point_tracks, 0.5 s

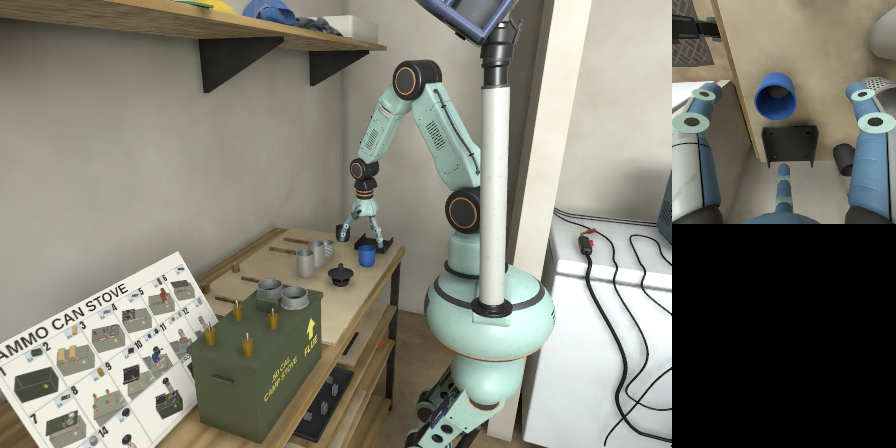R 103 43 1490, 4 91 41, -58 -31 75, 142, tips 0 -82 146, 71 41 147, -71 41 147. Base. Camera 659, 0 -94 -34
0: (363.8, 203.7, 1.441)
1: (379.2, 243.2, 1.429)
2: (350.2, 227.8, 1.551)
3: (0.000, -0.082, 0.146)
4: (0.071, 0.041, 0.147)
5: (-0.071, 0.041, 0.147)
base: (0.000, 0.000, 0.000)

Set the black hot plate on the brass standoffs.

0: (371.7, 202.4, 1.557)
1: (386.3, 238.7, 1.550)
2: (357.9, 224.4, 1.667)
